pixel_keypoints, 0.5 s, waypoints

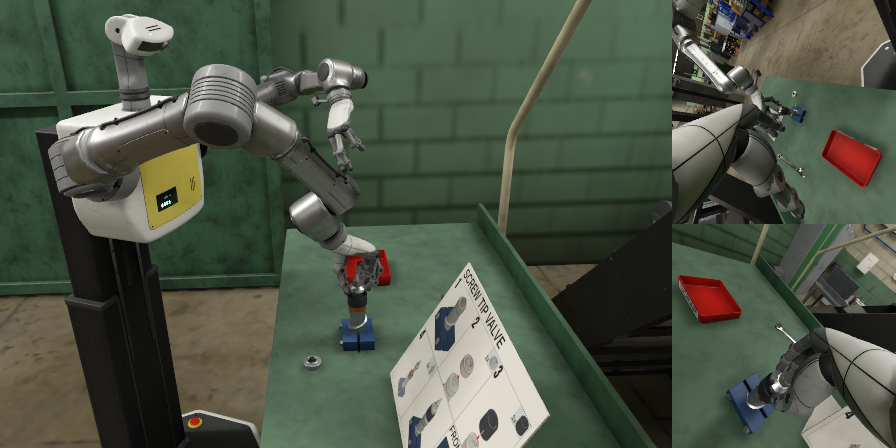R 47 138 1278, 3 92 40, 88 -21 42, 32, tips 15 26 134, 26 74 135, 6 75 135, -11 47 60. L 45 -180 1524, 48 82 32, 31 -50 81, 104, tips 9 10 133, 26 -112 135, 6 -113 135, -11 -44 71. Base. Camera 784, -2 -92 -40

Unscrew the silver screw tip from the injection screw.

R519519499508595501532587498t500499500i500501500m500501500r500500500 L495340499522385500509413500t500500500m500500500r500500500 B500500500
